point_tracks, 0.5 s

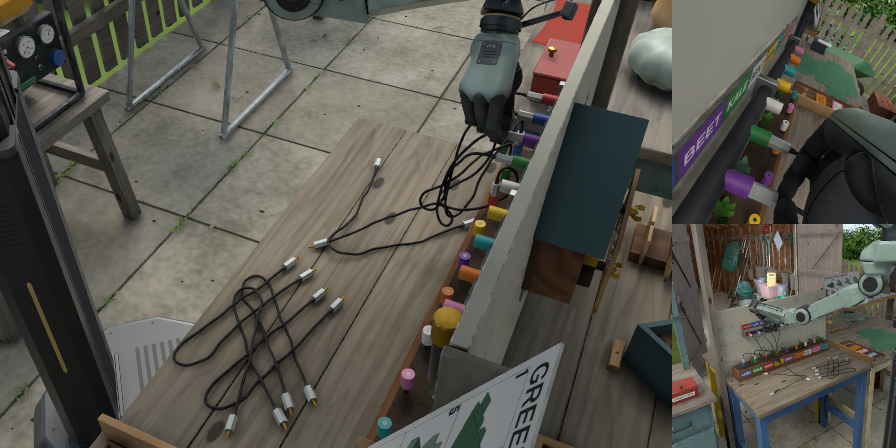R 272 -143 1186, 19 79 59, -51 59 -62, 0, tips 21 46 130, 25 63 132, 8 54 75, -14 52 68. Base. Camera 980, 0 -74 -68
0: (496.1, 69.5, 1.115)
1: (502.5, 132.8, 1.192)
2: (498.0, 139.1, 1.180)
3: (0.021, 0.046, 0.130)
4: (0.025, 0.063, 0.132)
5: (0.008, 0.054, 0.075)
6: (-0.014, 0.052, 0.068)
base: (0.000, 0.000, 0.000)

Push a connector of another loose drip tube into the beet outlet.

0: (493.8, 67.9, 1.116)
1: (503.8, 127.9, 1.199)
2: (494.7, 140.6, 1.174)
3: (0.023, 0.027, 0.130)
4: (0.023, 0.085, 0.130)
5: (0.008, 0.053, 0.088)
6: (-0.014, 0.049, 0.078)
base: (0.000, 0.000, -0.001)
